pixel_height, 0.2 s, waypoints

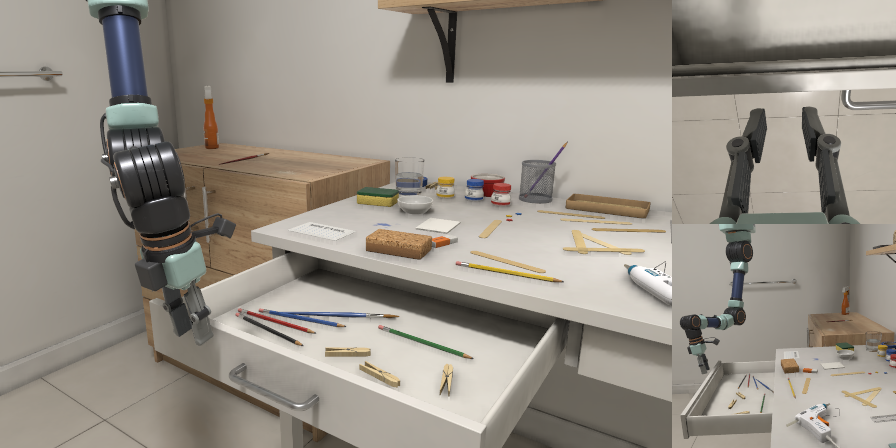R -209 352 684, 10 98 15, 80 1 -59, 34. Base. Camera 435, 0 28 96, 100 1 0

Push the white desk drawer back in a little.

R197332070499500500500 B500500500
